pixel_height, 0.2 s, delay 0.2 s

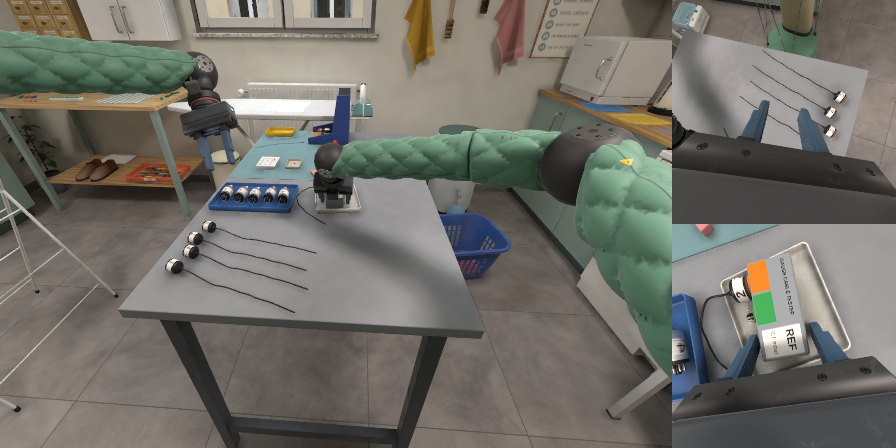R -1 475 822, 5 84 53, 100 1 -10, 70. L -261 271 634, 26 78 -56, -96 27 -7, 41. Camera 502, 0 57 82, 100 0 0

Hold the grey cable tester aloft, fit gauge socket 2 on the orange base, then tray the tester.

R334194044 L220161232500500500500
